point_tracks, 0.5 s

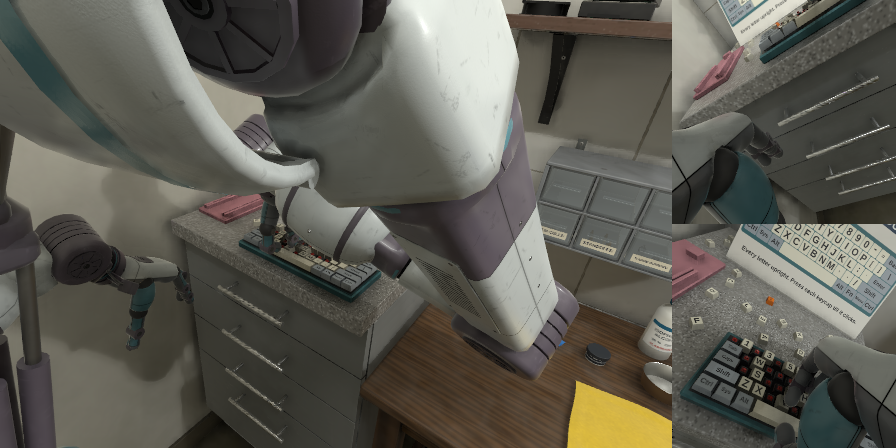R -105 53 798, -15 92 37, 65 -19 74, 10, tips 24 37 133, 26 80 136, 9 54 91. L -349 186 779, -8 87 49, -36 43 -83, 119, tips 22 14 152, 30 -130 154, 6 -130 154. Base. Camera 1332, 7 -88 -47
0: (289.9, 193.8, 0.753)
1: (278.0, 250.9, 0.786)
2: (289.0, 247.3, 0.809)
3: (0.024, 0.037, 0.133)
4: (0.026, 0.080, 0.136)
5: (0.009, 0.054, 0.091)
10: (151.4, 266.8, 0.721)
11: (133.0, 339.1, 0.722)
12: (184.2, 295.4, 0.837)
13: (0.022, 0.014, 0.152)
14: (0.030, -0.130, 0.154)
15: (0.006, -0.130, 0.154)
base: (0.000, 0.000, 0.000)

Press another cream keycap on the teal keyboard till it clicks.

0: (289.8, 199.3, 0.759)
1: (277.6, 255.7, 0.791)
2: (288.3, 252.3, 0.813)
4: (0.026, 0.079, 0.135)
5: (0.009, 0.054, 0.093)
10: (151.4, 266.9, 0.721)
11: (132.9, 339.2, 0.722)
12: (184.2, 295.6, 0.837)
13: (0.021, 0.014, 0.152)
